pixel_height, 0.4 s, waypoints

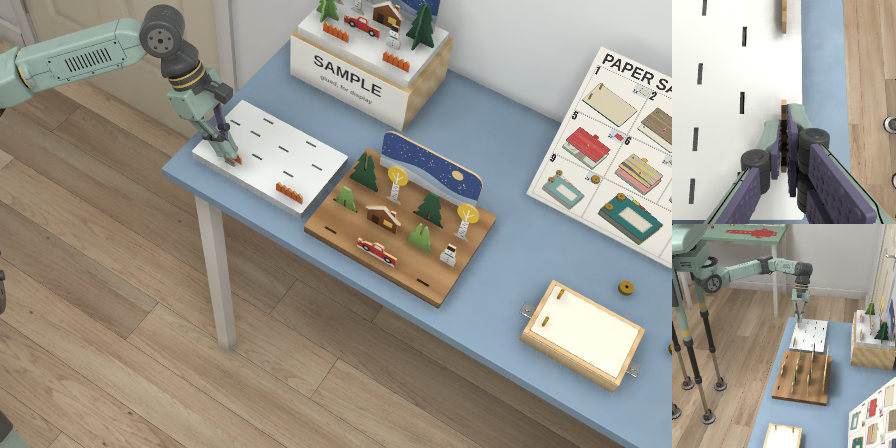R -140 1153 930, 39 88 -26, -54 0 -84, 3. Base. Camera 1201, 4 83 55, 100 -5 0

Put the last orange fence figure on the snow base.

R226149041500500500497 B500500500
